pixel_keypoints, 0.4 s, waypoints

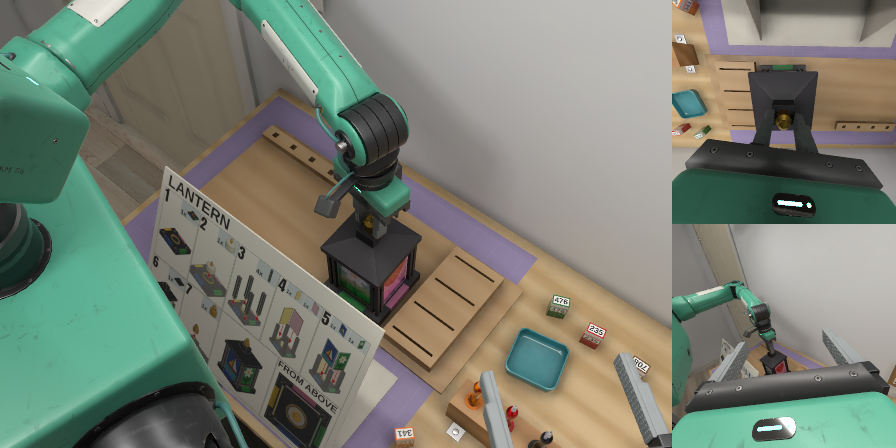R 193 135 572, -11 -79 60, 99 -13 1, 110. L 52 -4 985, 4 54 84, -64 -63 44, 29. Camera 1035, -5 -54 -84

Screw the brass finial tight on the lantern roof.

R768901500646743500792714500 L534423500518497490550494510
